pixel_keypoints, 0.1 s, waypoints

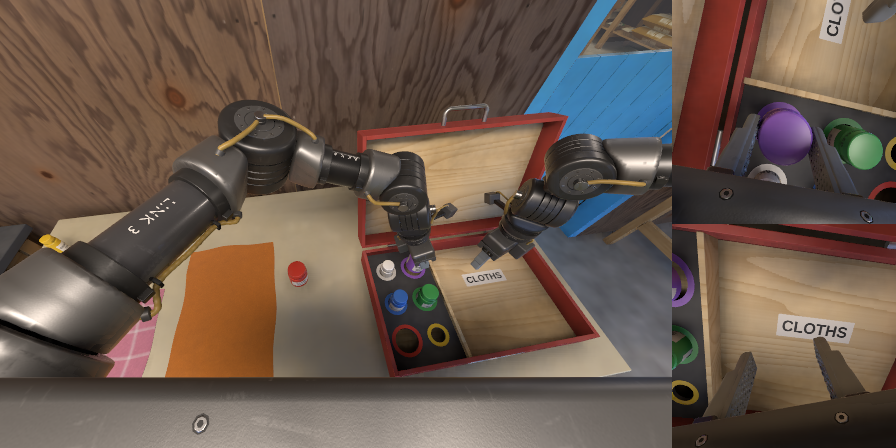R 370 84 616, 0 58 81, 87 -40 29, 57. L 215 79 640, 37 49 79, 17 80 -57, 47. Base. Head 0 54. Camera 675, 0 -59 -81

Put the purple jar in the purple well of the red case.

R676508499637559498659539498 L576516515585562517578533508 B500500500 E501498
